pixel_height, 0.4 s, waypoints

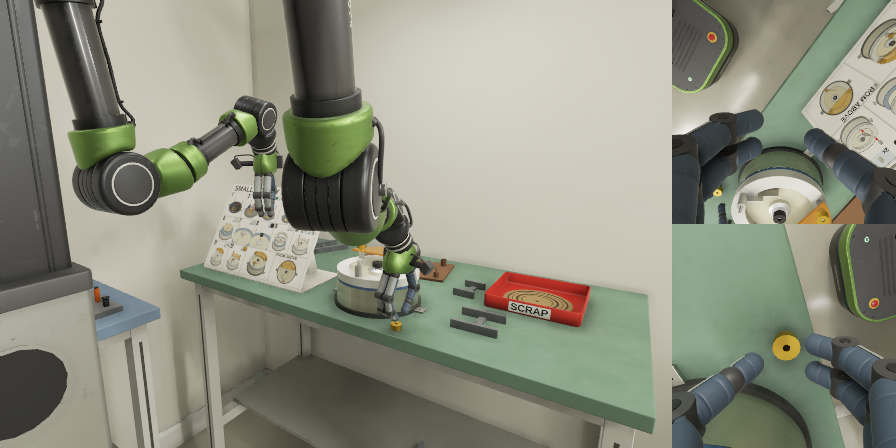R 133 362 818, -4 100 -3, -75 -5 -66, 30, tips 0 -24 145, 12 24 147, -12 23 147. L -172 166 994, 0 100 0, 9 0 100, 30, tips 0 24 146, 12 -24 147, -12 -23 147. Base. Camera 409, 0 20 98, 100 1 0

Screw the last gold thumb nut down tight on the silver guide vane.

R396321018500501500499t500500500i500500500m500500500 L267208243500500500501i500500500m500500500 B500500500
